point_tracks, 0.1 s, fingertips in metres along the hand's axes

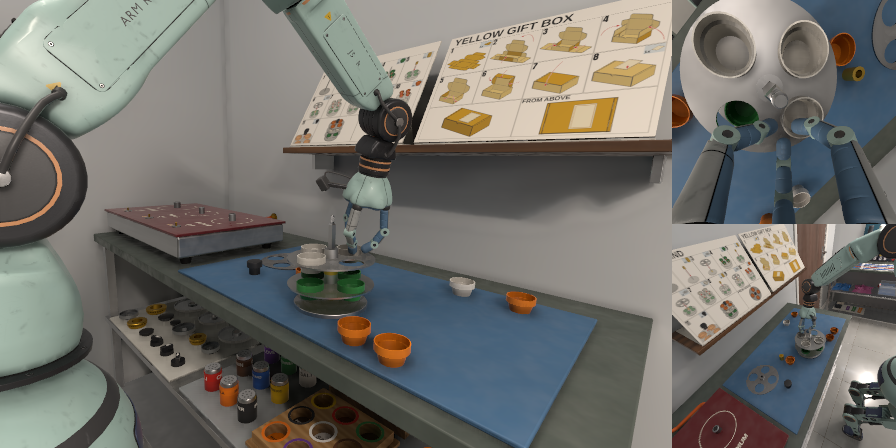R 43 42 726, -17 92 35, 50 -22 84, 18, tips 0 -17 146, 15 10 146, -14 8 146. Base. Camera 291, 2 -99 -17
0: (368.5, 187.4, 0.685)
1: (352.0, 246.5, 0.711)
2: (360.4, 241.4, 0.742)
3 thumb: (0.000, -0.017, 0.146)
4 index: (0.015, 0.010, 0.146)
5 middle: (-0.014, 0.008, 0.146)
base: (0.000, 0.000, 0.000)

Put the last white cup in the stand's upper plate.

0: (379.3, 181.0, 0.683)
1: (362.1, 240.7, 0.708)
2: (371.4, 235.4, 0.743)
3 thumb: (0.000, -0.019, 0.146)
4 index: (0.017, 0.010, 0.147)
5 middle: (-0.017, 0.010, 0.146)
